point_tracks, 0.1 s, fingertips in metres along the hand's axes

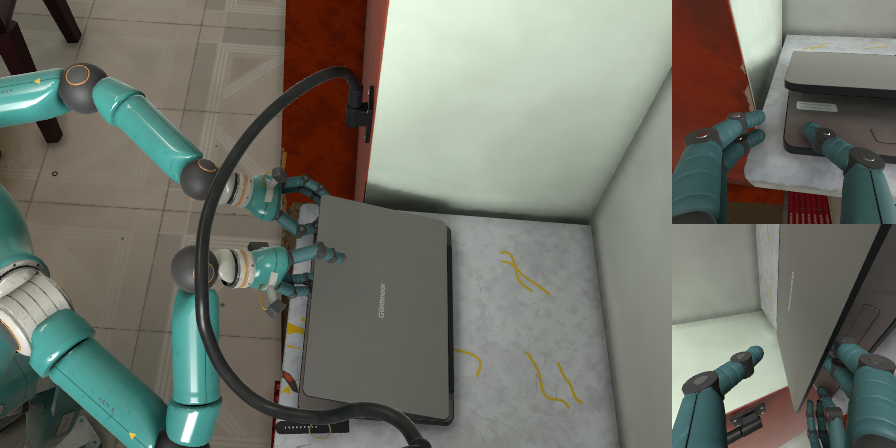R -14 73 1340, 84 2 54, -46 57 69, 56, tips 0 -31 146, 12 43 148, -12 42 148. L -28 -22 1505, 89 23 40, 1 85 -52, 40, tips 0 29 145, 12 -28 146, -12 -28 147. Camera 2032, 4 -55 -83
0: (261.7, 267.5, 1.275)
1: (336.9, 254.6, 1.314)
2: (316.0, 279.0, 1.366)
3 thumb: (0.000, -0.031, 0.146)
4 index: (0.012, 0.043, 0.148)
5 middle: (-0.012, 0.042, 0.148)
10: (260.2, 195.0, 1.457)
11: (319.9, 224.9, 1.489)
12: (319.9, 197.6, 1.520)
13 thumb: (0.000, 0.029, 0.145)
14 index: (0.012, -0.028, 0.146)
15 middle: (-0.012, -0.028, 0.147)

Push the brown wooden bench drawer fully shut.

0: (263.5, 265.4, 1.253)
1: (338.1, 247.7, 1.290)
2: (324.4, 268.5, 1.334)
4 index: (0.012, 0.024, 0.146)
5 middle: (-0.012, 0.025, 0.146)
10: (260.4, 196.2, 1.460)
11: (319.7, 226.1, 1.494)
12: (319.7, 198.6, 1.525)
13 thumb: (0.000, 0.029, 0.146)
14 index: (0.012, -0.027, 0.147)
